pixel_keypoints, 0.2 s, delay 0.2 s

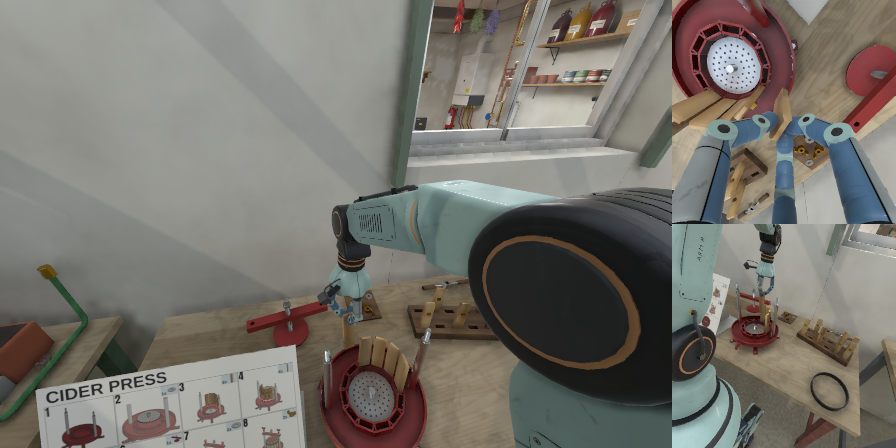R 29 222 573, -3 90 43, -37 -41 84, 6, tips 0 -15 146, 6 5 144, -7 5 143. Base. Camera 693, 0 -86 -50

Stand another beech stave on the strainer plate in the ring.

R519604432518669443512662428t500519489i497485494m501488496 B500500500
